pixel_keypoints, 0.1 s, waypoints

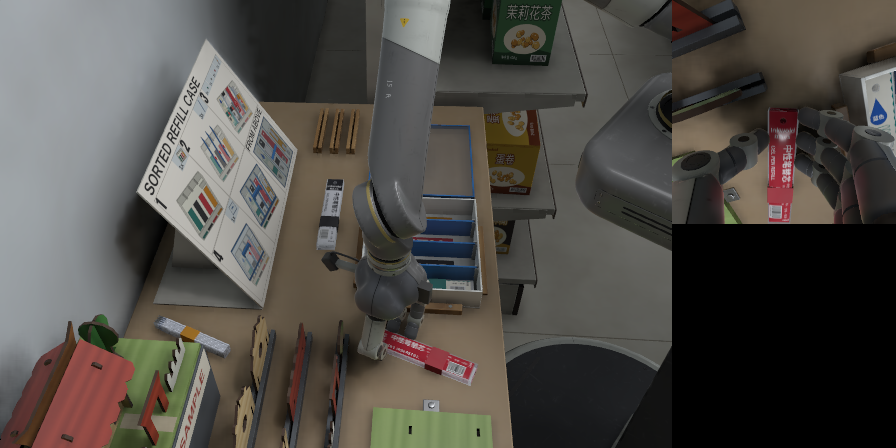R 81 175 1044, 4 70 71, 46 -64 61, 29, tips 0 -29 175, 30 23 178, 0 24 178, -30 24 178. Base. Camera 894, -4 -70 -71

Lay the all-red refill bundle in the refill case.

R551591500545676504554651496t500521492i500490497m500490497r500490497 B500500500
